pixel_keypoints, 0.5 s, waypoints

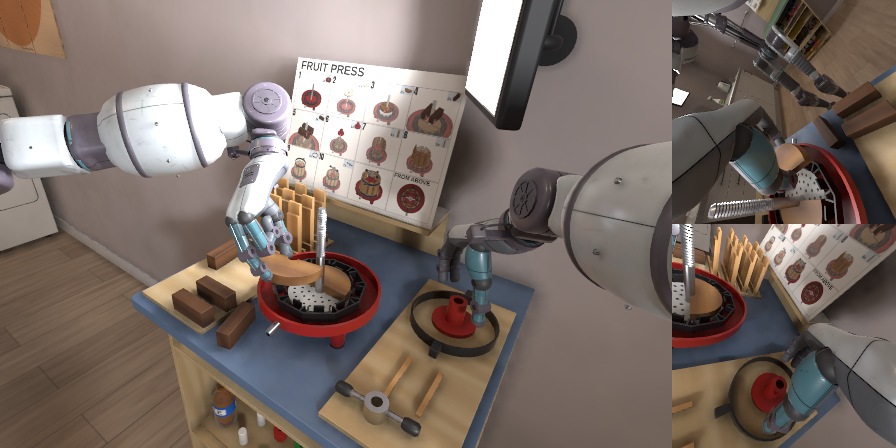R 220 117 665, -5 88 47, -17 -47 87, 96, tips 22 -6 153, 30 111 155, 6 109 155. L -102 60 632, 34 89 30, 34 -41 84, 31, tips 22 -22 153, 22 -93 154, 9 -55 79. Base. Camera 489, 5 -88 -47

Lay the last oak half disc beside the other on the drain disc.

R638509499635622520612576481t500520500i500487500m500490500 L439475544469564519456579546t500484497i502517497m500500500 B500500500
